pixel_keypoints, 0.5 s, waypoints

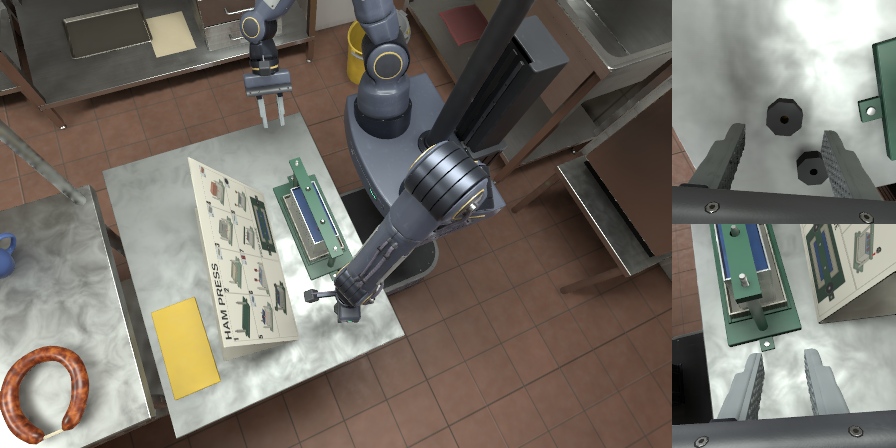R -160 -262 1073, 8 86 50, -97 19 -18, 32. L 18 199 1035, -10 36 93, -3 -93 36, 60. Base. Camera 1102, 10 -36 -93

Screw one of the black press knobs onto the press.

R429273500 L509610554504604545504644551 B500500500
